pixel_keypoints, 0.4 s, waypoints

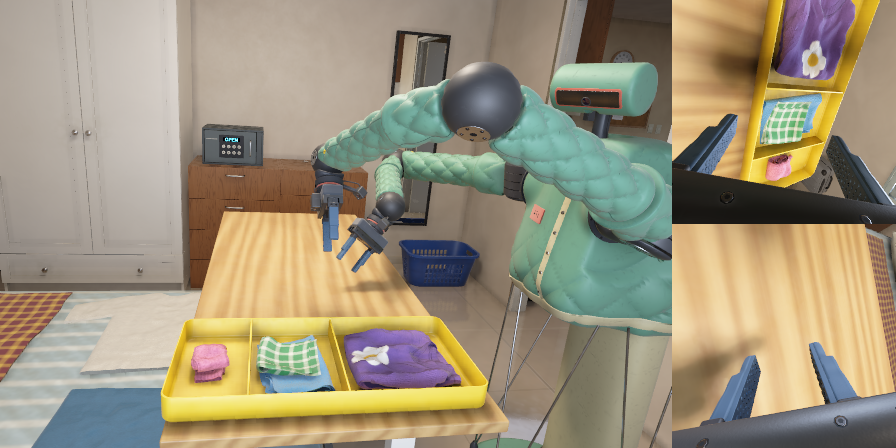R 35 109 1317, -61 77 -18, -71 -63 -31, 50. L -13 39 1070, 3 95 -32, 16 -32 -93, 90. Base. Camera 546, 7 -96 -28

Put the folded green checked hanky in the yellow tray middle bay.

done
